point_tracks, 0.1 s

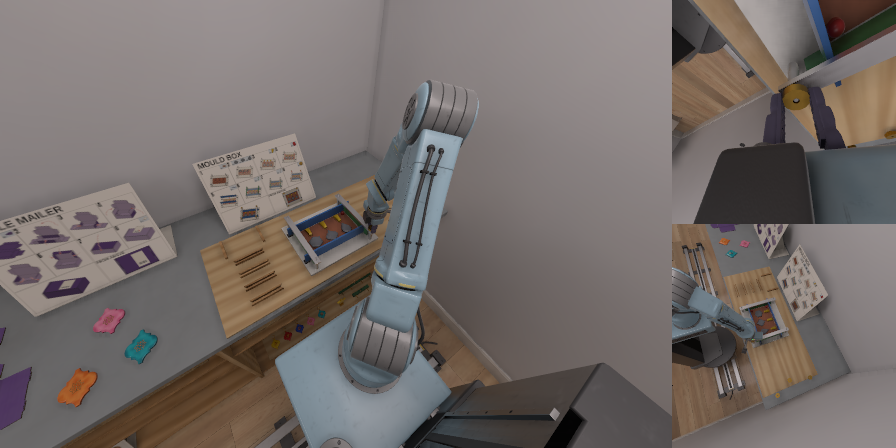R 140 20 846, 0 65 76, -23 -74 63, 25. Base. Head -33 49. Camera 747, 0 -65 -76
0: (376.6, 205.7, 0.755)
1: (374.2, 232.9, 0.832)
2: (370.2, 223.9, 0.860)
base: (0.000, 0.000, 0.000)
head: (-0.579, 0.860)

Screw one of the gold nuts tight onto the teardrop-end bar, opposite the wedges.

0: (376.2, 206.0, 0.754)
1: (373.0, 232.3, 0.834)
2: (370.7, 225.0, 0.857)
head: (-0.578, 0.860)
